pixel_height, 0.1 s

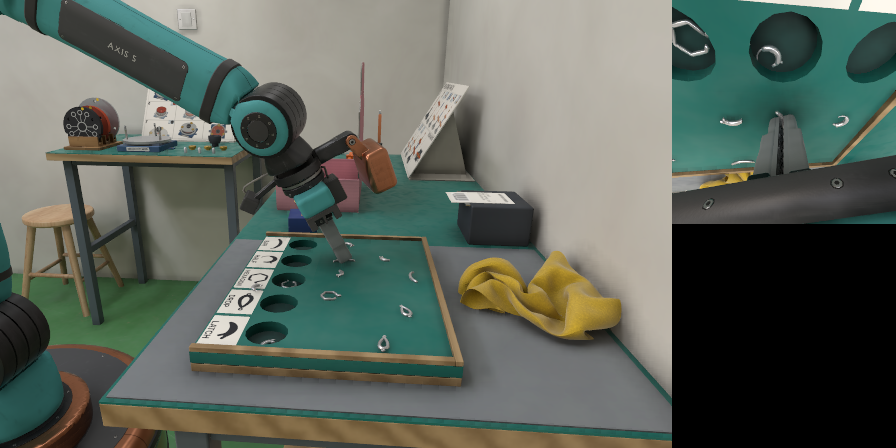R 11 263 648, 44 89 10, -22 0 98, 3. Camera 303, 0 32 95, 100 -1 0

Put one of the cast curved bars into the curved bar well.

R341251040500500500501
